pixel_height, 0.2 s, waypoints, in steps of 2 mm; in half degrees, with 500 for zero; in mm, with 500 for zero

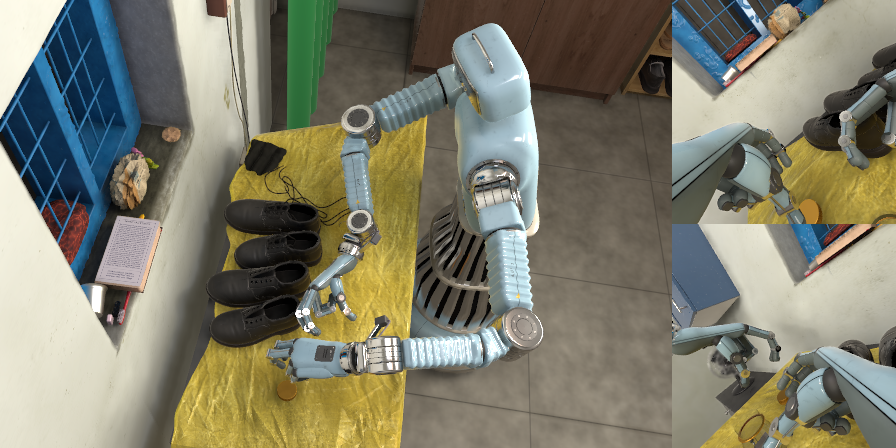R 91 1379 627, 40 38 -83, -90 0 -43, 74, tips 16 43 128, 25 134 127, 6 134 127, -9 63 71, -21 61 63. L 21 1353 513, 1 100 0, 98 -1 -20, 67, tips 16 -47 128, 26 -131 127, 6 -131 127, -9 -63 72, -20 -61 63. Camera 2195, 6 84 54, 100 -7 0

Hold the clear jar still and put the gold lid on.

R333321408499500500499t500500500i500500500m500500500l500500500 L289373409500501501500t500500500i500500500m500500500r500500500l501500500
